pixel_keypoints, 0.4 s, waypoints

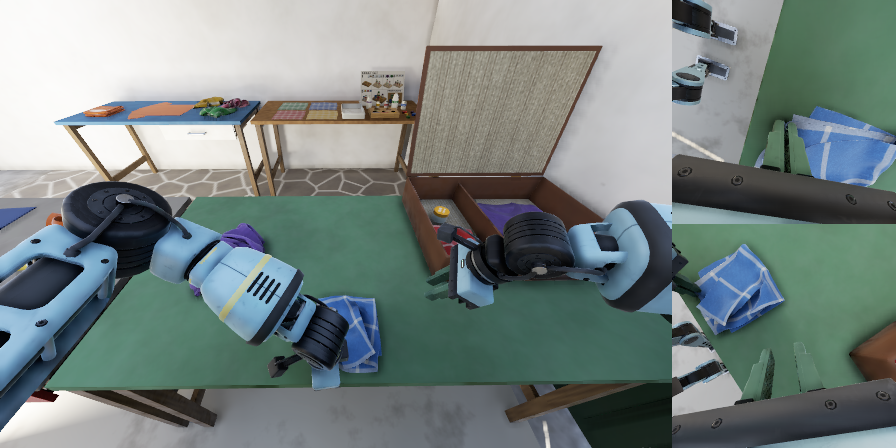R 205 136 476, -35 51 79, 36 -70 62, 25. L -22 311 503, 0 66 75, -12 -75 66, 3. Base. Head 0 41. Camera 1379, 0 -75 -66

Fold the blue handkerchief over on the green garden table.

R642562504594607503596579503 L486682513488689517490712509 E500500
